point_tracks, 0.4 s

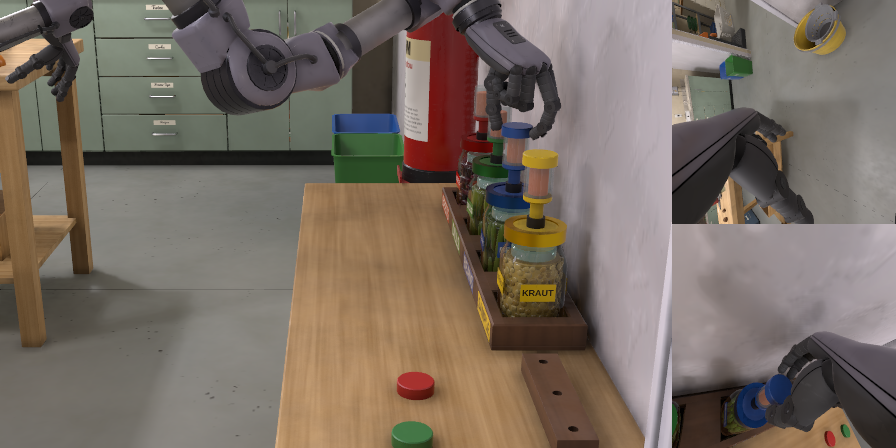R 240 -132 1237, 0 95 32, 76 21 -61, 47, tips 15 16 125, 23 78 126, 5 78 126, -11 40 67, -27 37 59. L -559 -258 1751, -68 69 27, -46 -10 -88, 96, tips 15 12 123, 26 -105 124, 5 -106 125, -16 -106 122, -40 -102 103. Base. Camera 507, 0 -95 -33
0: (523.1, 30.6, 1.198)
1: (495.0, 119.2, 1.258)
2: (539.6, 126.6, 1.217)
3: (0.015, 0.016, 0.125)
4: (0.023, 0.078, 0.126)
5: (0.005, 0.078, 0.126)
6: (-0.011, 0.040, 0.067)
7: (-0.027, 0.037, 0.059)
10: (74.3, 36.9, 1.719)
11: (11.9, 76.9, 1.700)
12: (57.8, 91.6, 1.803)
13: (0.015, 0.012, 0.123)
14: (0.026, -0.105, 0.124)
15: (0.005, -0.106, 0.125)
16: (-0.016, -0.106, 0.122)
17: (-0.040, -0.102, 0.103)
base: (0.000, 0.000, 0.000)

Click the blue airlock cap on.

0: (523.1, 30.4, 1.198)
1: (503.3, 120.3, 1.250)
2: (531.1, 124.9, 1.224)
3: (0.015, 0.025, 0.125)
4: (0.022, 0.068, 0.126)
5: (0.005, 0.069, 0.126)
